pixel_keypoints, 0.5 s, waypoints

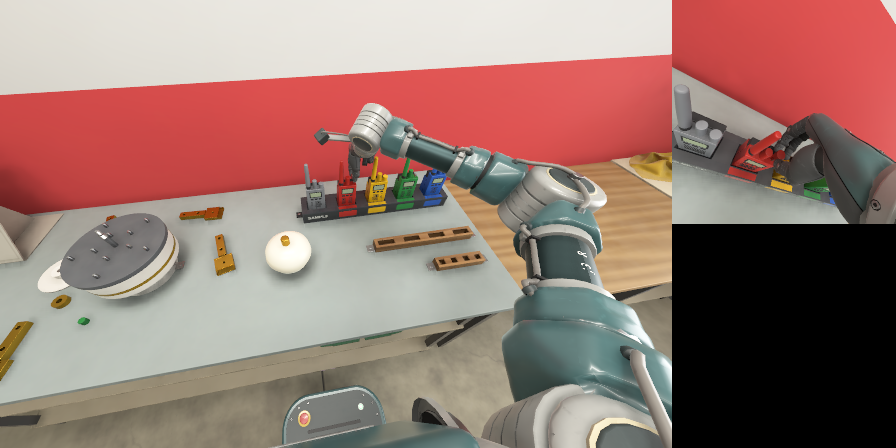R 56 -146 667, 0 64 77, 0 -77 64, 6, tips 15 36 124, 24 59 126, 6 54 124, -10 43 56, -22 42 51. Base. Head -9 50. Camera 1377, 0 -64 -77

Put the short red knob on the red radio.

R520377519518433521517428512t503512496i498490496m500498499r500500500l500500500 B500500500
